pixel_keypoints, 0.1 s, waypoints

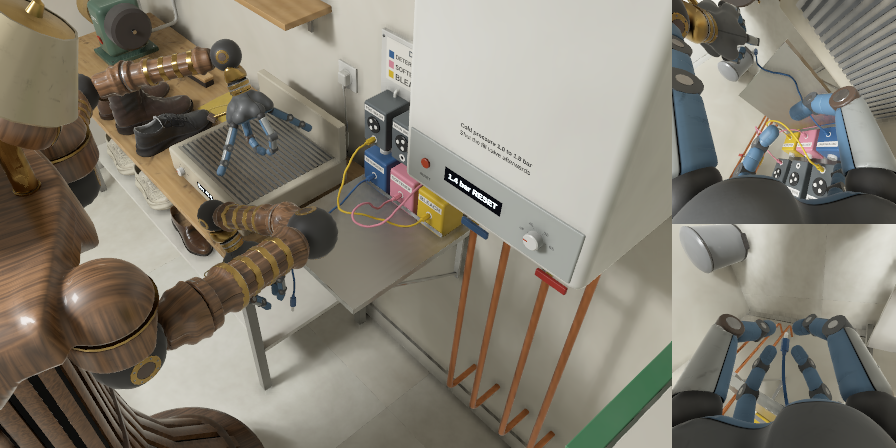R -181 201 1714, 48 79 37, 28 -54 79, 40, tips 0 -30 179, 30 0 179, 0 30 179, -30 0 179. L -187 -191 1709, 35 88 32, -52 -10 85, 29, tips 0 24 163, 144 0 160, 0 -24 163, -146 0 158. Base. Camera 2115, -4 -71 -70

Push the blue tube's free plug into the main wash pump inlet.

R417557502435619502444595505t500500500i500500500m499500500r501500500 L414334500428395502436395498t500500500i503500498m500500500r501500500 B500500500
